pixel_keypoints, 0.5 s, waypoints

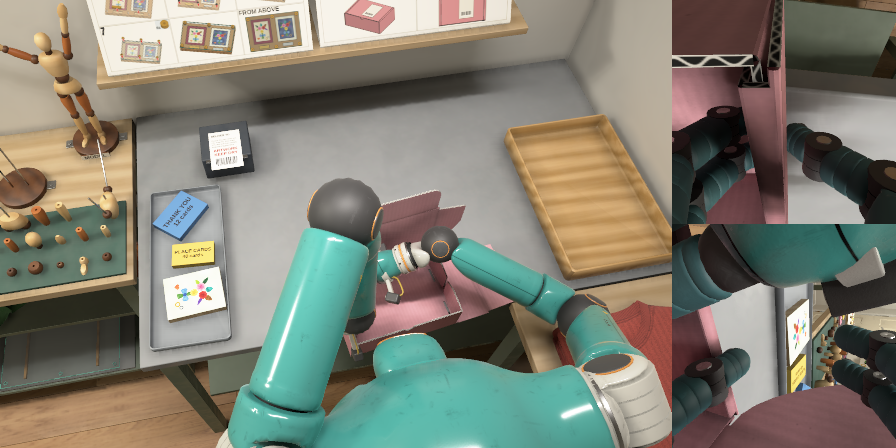R -9 129 1148, -89 39 23, -38 -40 -83, 49, tips 0 -29 143, 12 38 146, -12 37 146. L 10 204 1197, -9 22 97, -97 20 -14, 3, tips 0 7 142, 12 -14 146, -12 -12 147. Base. Camera 1944, 1 -52 -85

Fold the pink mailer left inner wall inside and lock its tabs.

R554550479510598497488570461t500453497i500500500m500500500 L509637500500644500507641499t500480488i500518491m500525487 B500500500
